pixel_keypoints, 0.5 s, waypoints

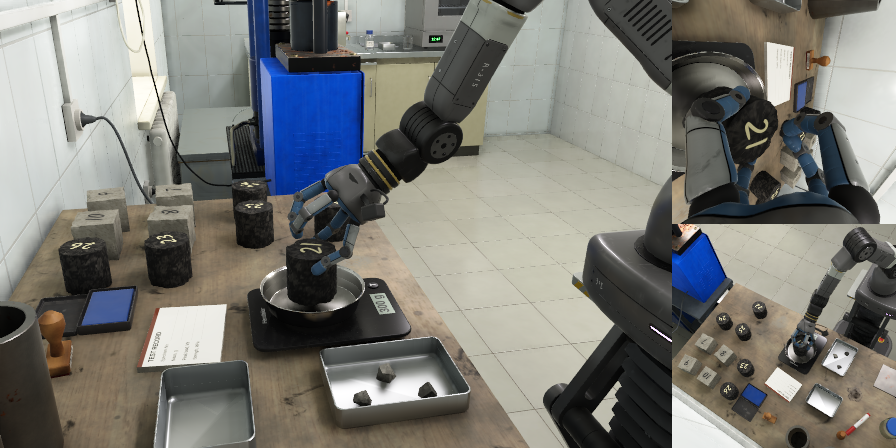R -53 17 833, -79 61 10, -55 -76 35, 49, tips 0 -54 123, 8 0 114, 0 8 114, -55 0 123. Camera 475, 0 -92 -38

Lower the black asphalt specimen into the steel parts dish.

R530448506472550509452505503t499526497i499500499m500499499r540508492
